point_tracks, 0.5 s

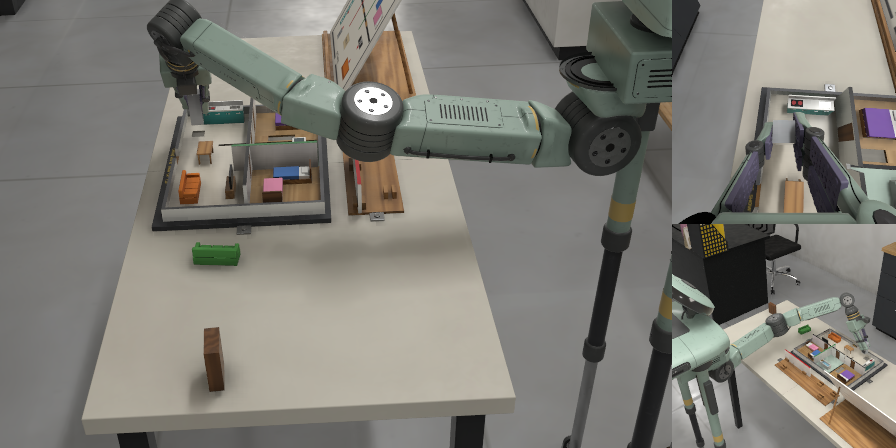R -266 -233 1673, -2 36 93, 99 -9 6, 22. Camera 838, -3 -83 -56
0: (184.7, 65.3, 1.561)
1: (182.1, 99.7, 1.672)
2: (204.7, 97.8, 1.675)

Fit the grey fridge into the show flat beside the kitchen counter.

0: (183.0, 76.3, 1.587)
1: (183.4, 109.2, 1.699)
2: (203.2, 108.2, 1.700)
